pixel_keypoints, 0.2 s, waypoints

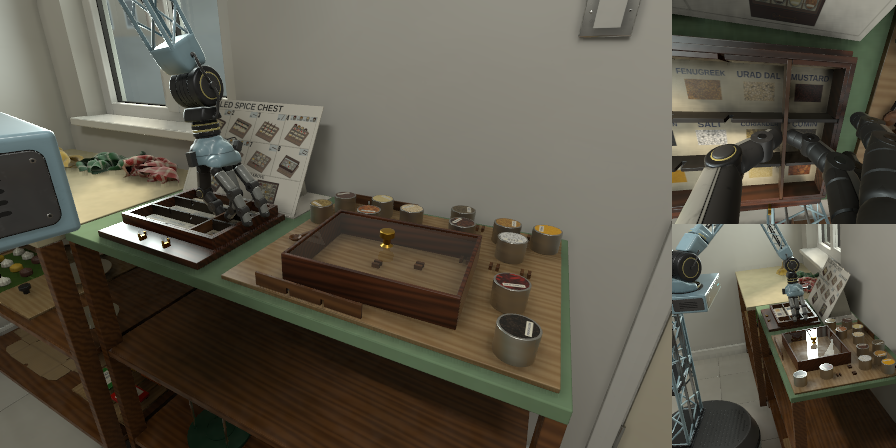R -264 -31 906, 11 93 35, 87 8 -48, 1, tips 0 -13 175, 30 95 176, 0 11 177, -30 95 176. Base. Camera 381, 0 -92 -40

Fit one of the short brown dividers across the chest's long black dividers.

R377405500386479498390480502t500501499i500500500m500500499r500500500
